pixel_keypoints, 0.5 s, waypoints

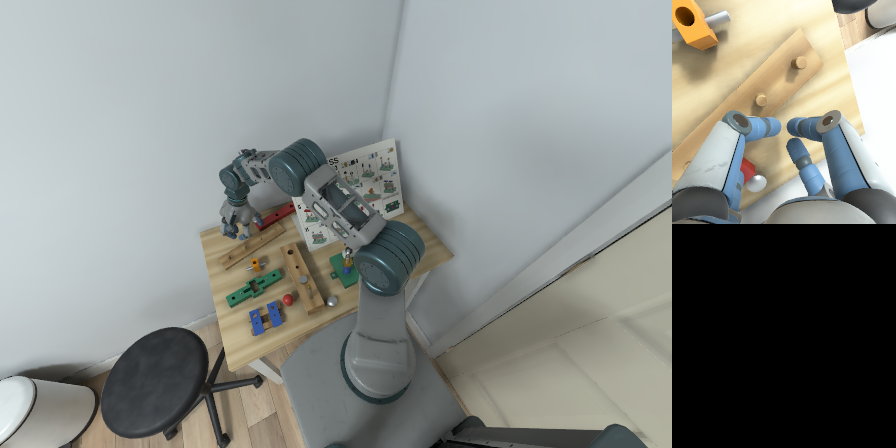R -351 32 917, -25 66 71, -70 -63 34, 17, tips 0 -18 157, 18 0 157, 0 18 158, -93 0 157. Base. Head -28 52. Camera 794, 0 -62 -79

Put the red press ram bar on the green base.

R393484486396522489393515485i500500500m500500499r502500501 B500500500 E501500
